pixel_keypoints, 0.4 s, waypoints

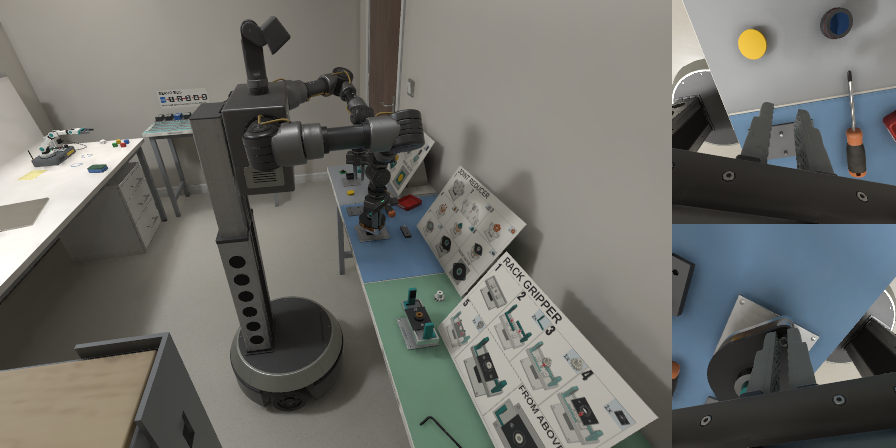R 156 -2 1323, 4 83 55, -63 45 -63, 9. L 108 -218 1604, 4 84 55, 96 11 -24, 22. Base. Camera 818, -4 -84 -55

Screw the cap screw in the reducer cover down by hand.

R540457500541498492537498507 L522393500 B500500500
